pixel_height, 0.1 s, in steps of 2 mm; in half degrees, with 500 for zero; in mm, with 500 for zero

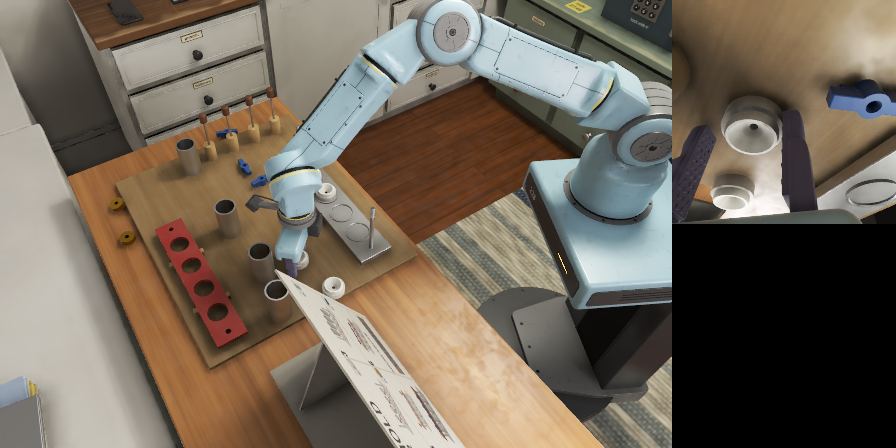R -83 816 632, -1 100 0, 22 0 98, 52. Camera 1703, -1 76 65, 100 2 0

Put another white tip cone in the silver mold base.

R299246443500500500481
